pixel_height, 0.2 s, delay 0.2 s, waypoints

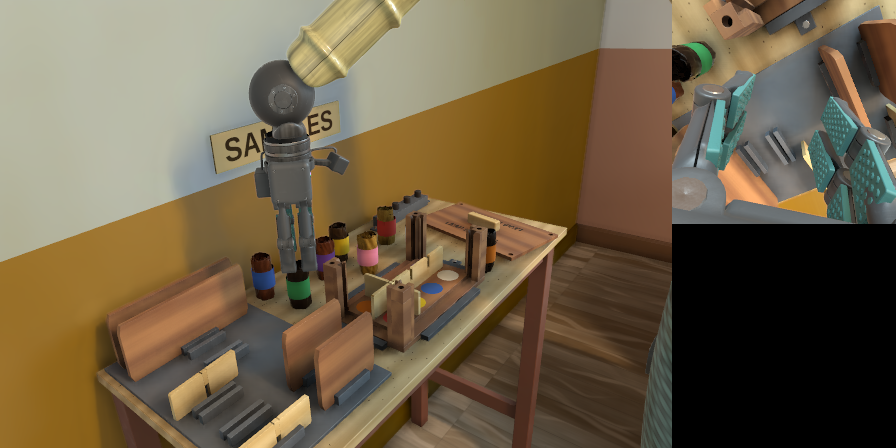R -78 342 695, 0 100 0, 7 0 -100, 56. Camera 507, -2 40 92, 100 6 0

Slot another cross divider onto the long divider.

R283261156499482501500
